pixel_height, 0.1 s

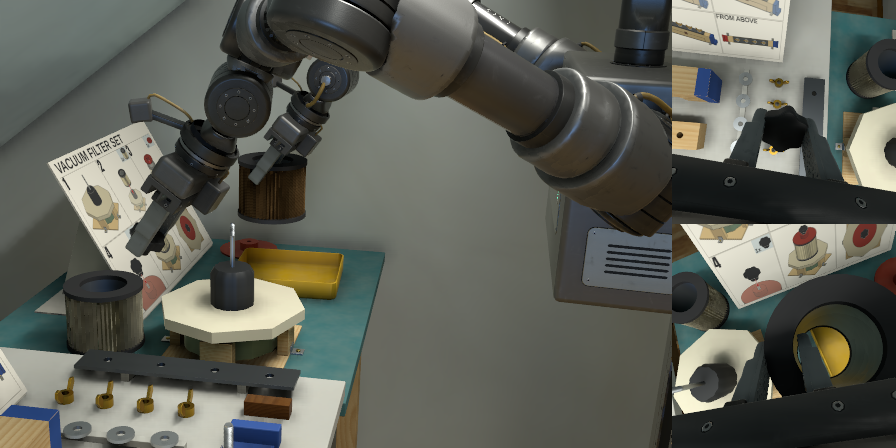R -114 329 1352, -56 82 16, 28 0 96, 28. L -212 309 923, -53 84 11, 26 4 97, 35. Base. Camera 575, 1 29 96, 100 -4 0

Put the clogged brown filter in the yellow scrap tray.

R266182217500515500472 L146238266500500500490 B500500500
